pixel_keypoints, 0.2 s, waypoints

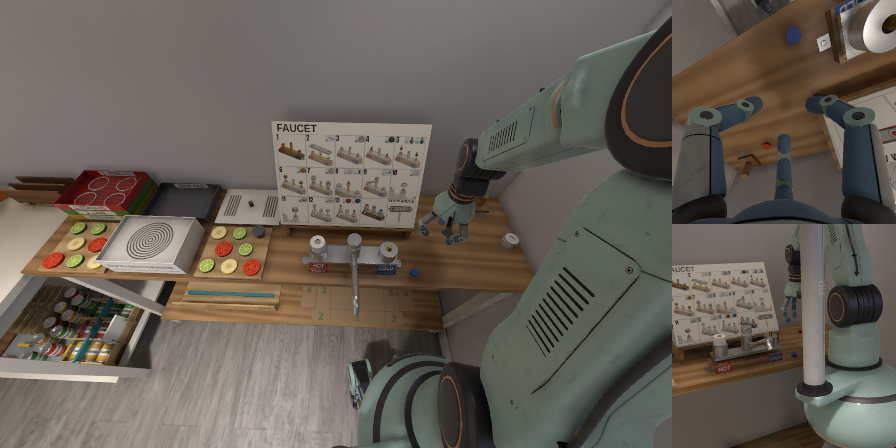R 289 20 653, 3 57 82, -55 -68 50, 56, tips 0 -36 146, 31 18 146, -31 18 147. Base. Camera 689, 0 -57 -82

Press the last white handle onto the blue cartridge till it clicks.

R633471532625524531607500524t500501499i500500500m500500500 B500500500
